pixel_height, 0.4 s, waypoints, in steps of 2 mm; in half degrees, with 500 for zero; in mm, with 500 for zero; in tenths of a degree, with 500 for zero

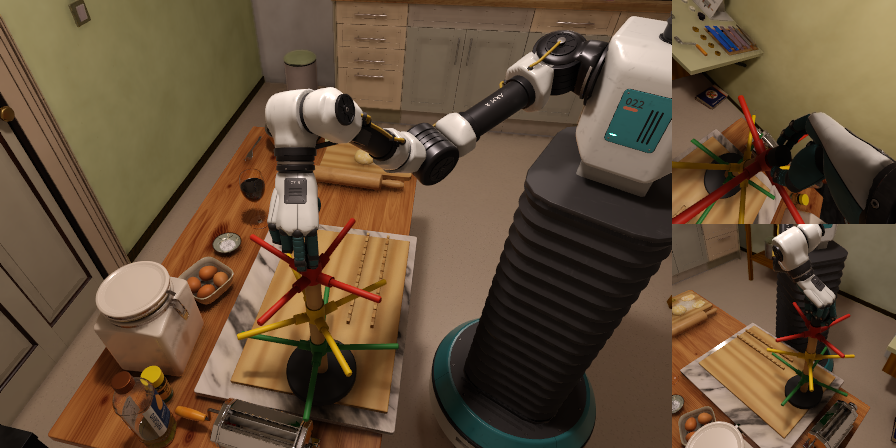R -61 534 502, -1 100 1, -1 1 -100, 33, tips 14 23 124, 24 71 125, 6 70 125, -10 41 63, -21 38 57. Base. Camera 1712, -2 69 73, 100 3 0

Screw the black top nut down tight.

R308251589499451499500t501500500i500499500m500500500r500500502l500500501 B500500500
